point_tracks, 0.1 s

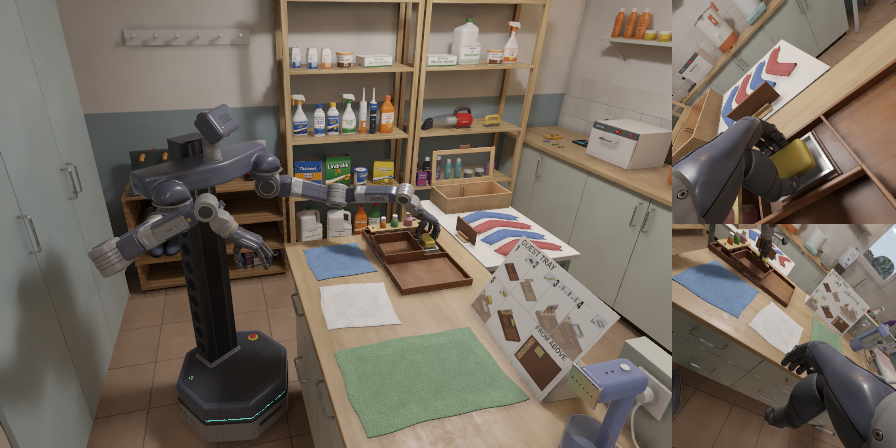R -261 124 1370, -1 90 44, 99 -7 15, 68, tips 15 6 124, 21 88 126, 4 88 125, -12 89 122, -28 91 109. L 385 61 1845, -1 89 45, -97 10 -22, 44, tips 15 -16 124, 21 -75 125, 4 -75 125, -12 -76 122, -27 -71 109. Base. Camera 927, 1 -90 -45
0: (248.3, 228.4, 1.317)
1: (237.2, 263.8, 1.363)
2: (265.7, 261.4, 1.377)
3: (0.015, 0.006, 0.124)
4: (0.021, 0.088, 0.126)
5: (0.004, 0.088, 0.125)
6: (-0.012, 0.089, 0.122)
7: (-0.028, 0.091, 0.109)
10: (429.4, 211.8, 1.791)
11: (419.3, 238.3, 1.838)
12: (433.3, 236.7, 1.852)
13: (0.015, -0.016, 0.124)
14: (0.021, -0.075, 0.125)
15: (0.004, -0.075, 0.125)
16: (-0.012, -0.076, 0.122)
17: (-0.027, -0.071, 0.109)
base: (0.000, 0.000, 0.000)

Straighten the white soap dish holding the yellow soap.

0: (248.4, 228.4, 1.317)
1: (237.3, 263.7, 1.363)
2: (265.6, 261.4, 1.377)
3: (0.015, 0.005, 0.124)
6: (-0.013, 0.089, 0.122)
7: (-0.027, 0.091, 0.109)
10: (429.2, 213.8, 1.796)
11: (420.8, 240.0, 1.845)
12: (431.5, 238.8, 1.856)
13: (0.015, -0.022, 0.124)
14: (0.021, -0.071, 0.125)
15: (0.004, -0.073, 0.125)
16: (-0.012, -0.075, 0.122)
